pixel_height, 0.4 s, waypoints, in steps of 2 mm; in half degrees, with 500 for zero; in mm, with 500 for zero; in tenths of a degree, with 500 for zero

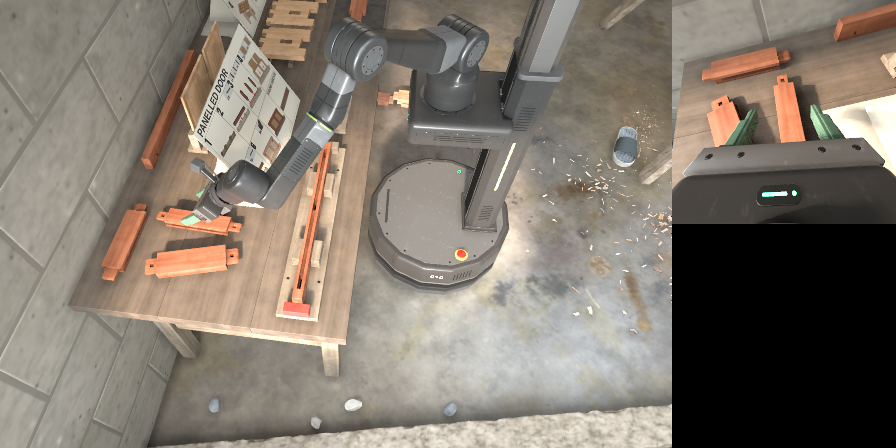R -371 982 701, -71 68 17, 27 4 96, 76. Base. Camera 1849, -1 83 55, 100 2 0

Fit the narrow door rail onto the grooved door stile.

R190206429506490502500 B500500500
